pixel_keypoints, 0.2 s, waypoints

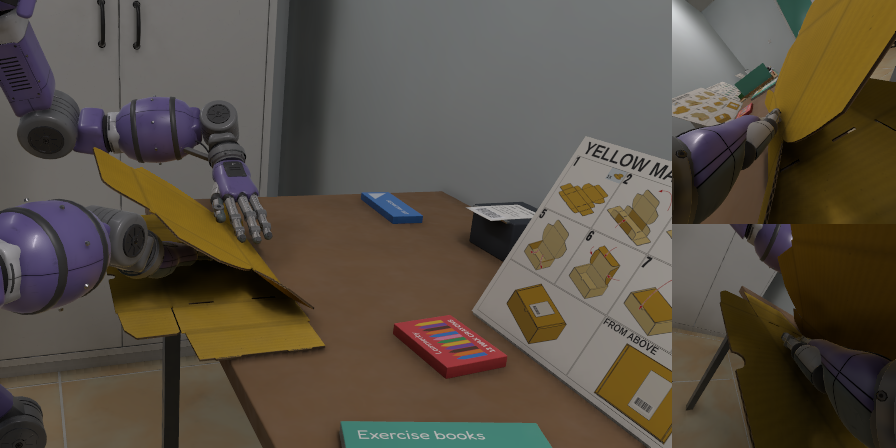R -243 118 1053, 4 83 56, 36 -53 76, 30, tips 56 104 75, 27 144 96, 4 154 102, -18 144 98. L -179 29 1201, -1 99 14, -43 -13 89, 25, tips 48 -108 71, 25 -141 100, 4 -153 102, -17 -145 98. Base. Camera 1172, 8 -95 -31

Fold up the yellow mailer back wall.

R325527506328639505341619495t500500500i500498502m500490511r501492508 L389426498386527501395535498t510504503i501498497r500500500 B500500500
